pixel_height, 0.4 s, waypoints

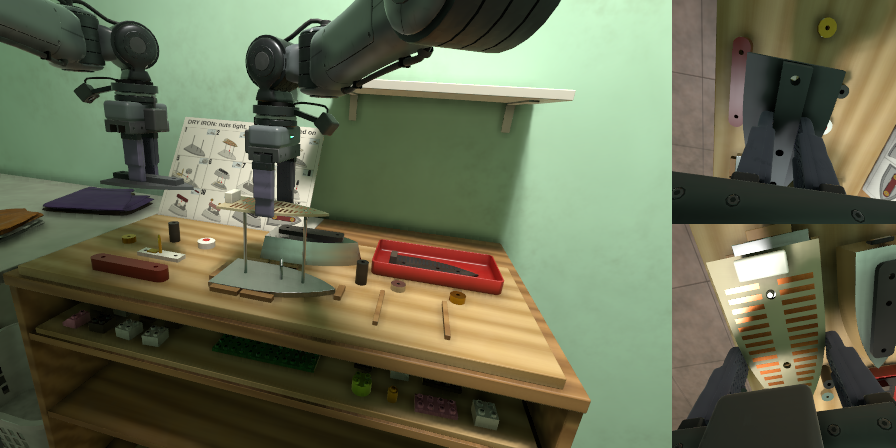R -89 155 562, 1 100 0, 24 0 97, 75. L -341 137 639, 0 100 0, 23 0 97, 22. Base. Camera 321, 2 31 95, 100 -7 0

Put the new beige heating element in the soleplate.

R274240098500500500490 L143171185500500500478 B500500500
